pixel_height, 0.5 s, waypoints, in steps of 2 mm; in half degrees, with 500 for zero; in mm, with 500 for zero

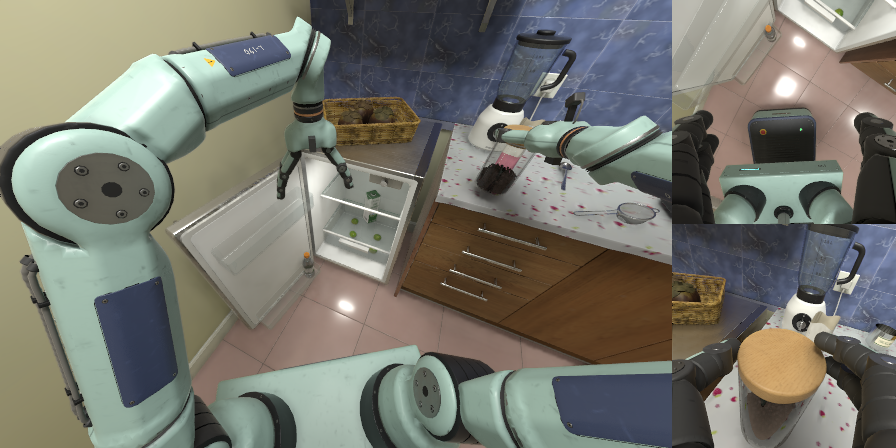R 499 267 576, 21 31 93, 98 -11 -18, 86, tips 0 -59 176, 15 43 178, -15 56 178. L -56 366 479, 0 100 0, 99 0 16, 152, tips 0 92 177, 15 -91 178, -15 -91 178. Camera 1333, 0 73 68, 100 0 0

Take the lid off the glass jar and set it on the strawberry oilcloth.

R523136527500500500484t500511500i500498500m500485499 L320184483506505496494t500491500i500509500m500509500
